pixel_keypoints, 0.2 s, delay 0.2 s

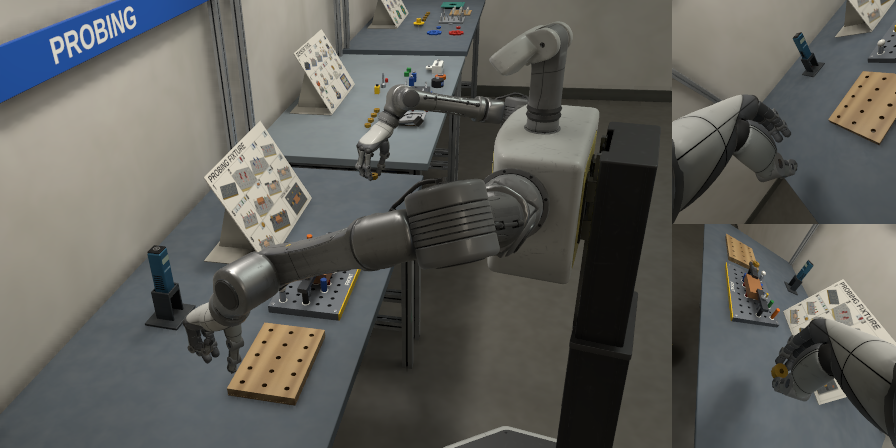R 111 -150 2003, 0 87 50, -81 29 -50, 19, tips 16 33 134, 25 69 136, 7 68 135, -11 46 60. L -200 235 1185, 5 88 48, 78 26 -57, 38, tips 14 -24 134, 25 -78 136, 7 -78 135, -11 -44 71. Base. Camera 1000, -5 -87 -48

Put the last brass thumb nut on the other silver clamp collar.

R524382467526438466520443467t501512497i499493498m500496499r500499501 L399577576419666574395648574t500500500m500500500r500500500 B500500500
